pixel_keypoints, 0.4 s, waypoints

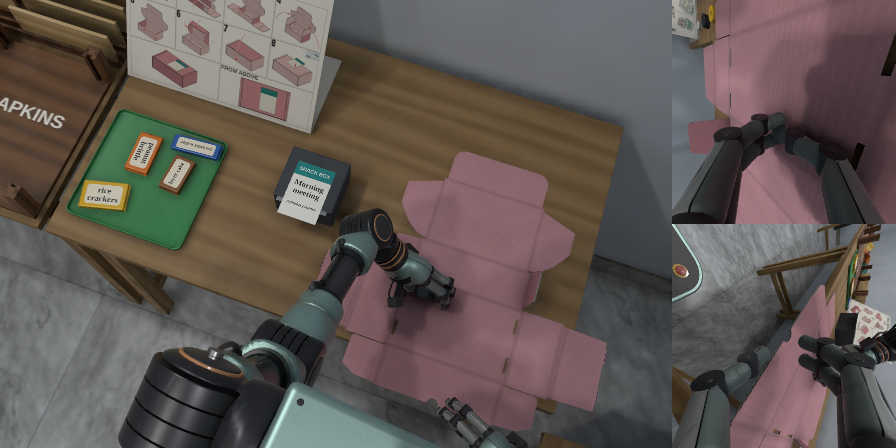R 204 339 1216, -56 -37 74, -38 -68 -63, 31, tips 0 -25 145, 12 24 147, -12 24 147. L 196 142 1305, 61 55 56, -71 9 69, 0, tips 0 -4 141, 12 -6 146, -12 -9 145. Base. Camera 1279, 0 -36 -93

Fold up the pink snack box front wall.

R667823523622777523613753522t500500500i500500500m500500500 L568566510597616510606615511t500506503i500504499m500507500 B500500500
